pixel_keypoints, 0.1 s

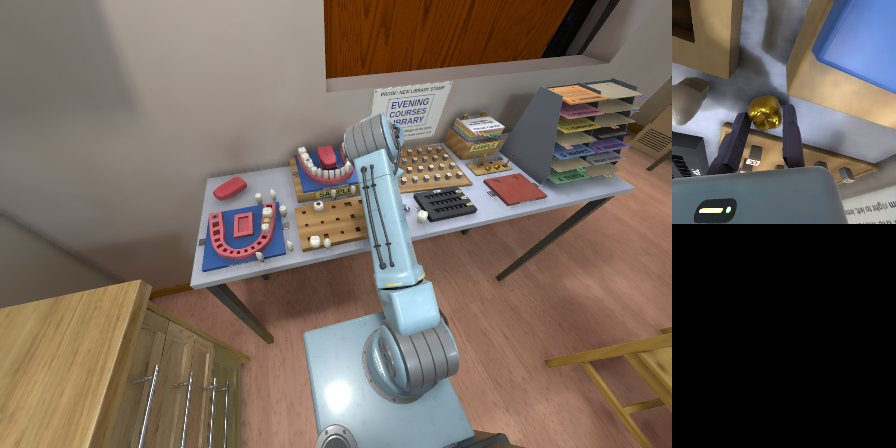R 182 -170 908, 0 63 78, -74 -52 43, 39. Base. Head -14 51. Camera 1533, 0 -63 -78

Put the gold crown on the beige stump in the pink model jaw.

R549400505
